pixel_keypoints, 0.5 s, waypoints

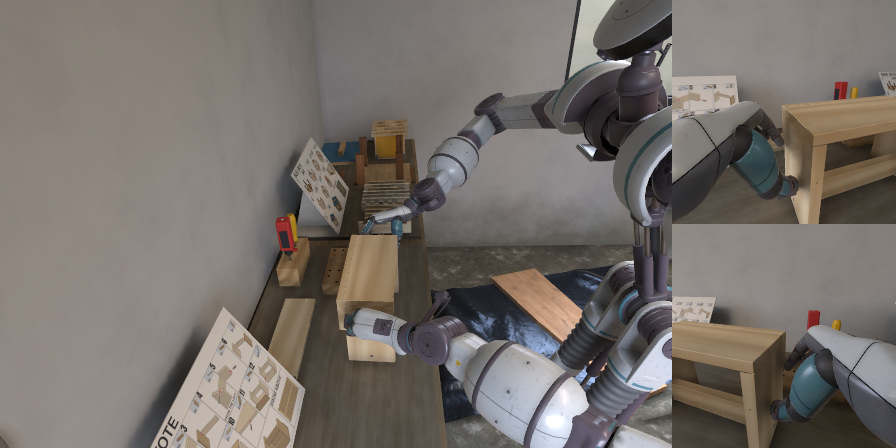R 123 87 1336, -27 96 -6, -96 -27 0, 38, tips 21 18 153, 21 98 155, 8 54 93. L 74 259 1049, -11 39 91, 96 28 -1, 38, tips 21 -18 153, 22 -99 154, 8 -54 93. Base. Camera 1704, -9 -87 -49

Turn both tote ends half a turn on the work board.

R549488491546547490531542490t500500500i500500500m500500500 L539637513540656512520647512t499500500i500500500m501500500 B500500500
